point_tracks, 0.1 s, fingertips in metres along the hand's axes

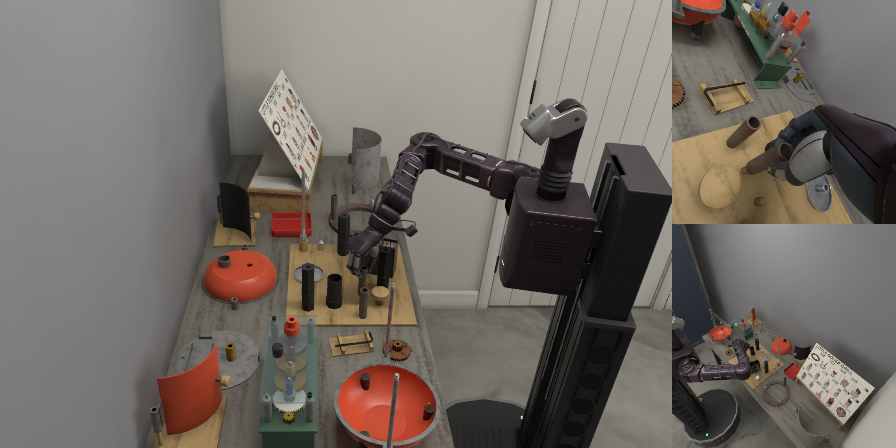R 69 120 1471, -3 85 53, -85 26 -46, 15, tips 13 25 104, 20 53 105, 6 52 105, -8 35 48, -18 35 43. Base. Camera 983, 3 -85 -52
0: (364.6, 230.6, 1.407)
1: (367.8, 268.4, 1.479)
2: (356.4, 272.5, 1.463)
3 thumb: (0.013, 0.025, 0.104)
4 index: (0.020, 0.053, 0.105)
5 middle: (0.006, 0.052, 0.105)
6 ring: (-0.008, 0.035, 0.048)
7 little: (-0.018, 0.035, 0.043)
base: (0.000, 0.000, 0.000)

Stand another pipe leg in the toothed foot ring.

0: (364.6, 230.6, 1.407)
1: (365.4, 269.3, 1.475)
2: (358.7, 271.7, 1.466)
3 thumb: (0.015, 0.038, 0.100)
4 index: (0.018, 0.047, 0.103)
5 middle: (0.006, 0.047, 0.103)
